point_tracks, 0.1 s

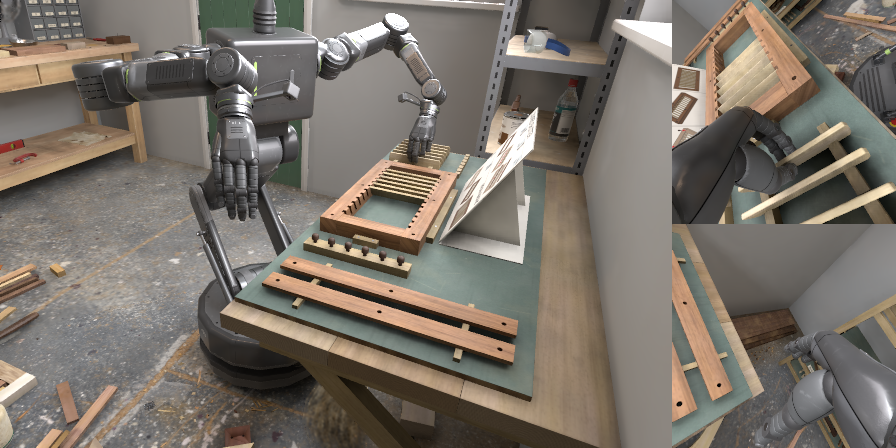R -157 -47 808, -5 88 47, 20 47 -86, 96, tips 15 -12 123, 21 106 124, 4 106 125, -13 107 122, -28 104 102. L 264 -222 1524, -3 85 53, 40 -47 78, 6, tips 15 -35 124, 24 -56 125, 6 -56 125, -10 -40 66, -22 -39 60. Base. Camera 1333, 5 -88 -47
0: (243.8, 131.0, 0.752)
1: (245.9, 183.9, 0.858)
2: (247.9, 211.3, 0.758)
3: (0.015, -0.012, 0.123)
4: (0.021, 0.106, 0.124)
5: (0.004, 0.106, 0.125)
6: (-0.013, 0.107, 0.122)
7: (-0.028, 0.104, 0.102)
10: (417.9, 122.4, 1.460)
11: (414.5, 155.6, 1.534)
12: (412.5, 158.3, 1.513)
13: (0.015, -0.035, 0.124)
14: (0.024, -0.056, 0.125)
15: (0.006, -0.056, 0.125)
16: (-0.010, -0.040, 0.066)
17: (-0.022, -0.039, 0.060)
base: (0.000, 0.000, 0.000)

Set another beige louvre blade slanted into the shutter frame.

0: (243.9, 131.1, 0.752)
1: (245.9, 183.9, 0.858)
2: (247.9, 211.4, 0.758)
10: (417.9, 122.4, 1.460)
11: (414.4, 155.8, 1.531)
12: (412.8, 158.0, 1.516)
13: (0.015, -0.037, 0.124)
14: (0.024, -0.051, 0.125)
15: (0.007, -0.053, 0.125)
